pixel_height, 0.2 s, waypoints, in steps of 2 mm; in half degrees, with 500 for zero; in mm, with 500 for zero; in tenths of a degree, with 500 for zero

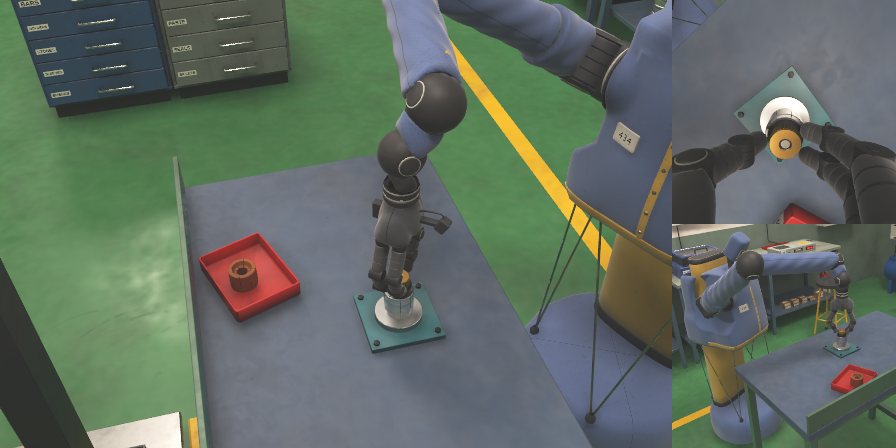R 72 908 897, 0 100 0, -48 0 -88, 36, tips 0 -30 176, 15 28 178, -15 29 178. Base. Camera 1886, -3 66 75, 100 5 0

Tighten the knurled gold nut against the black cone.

R398273489500452500501t500500500i500502500m500502500 B500500500
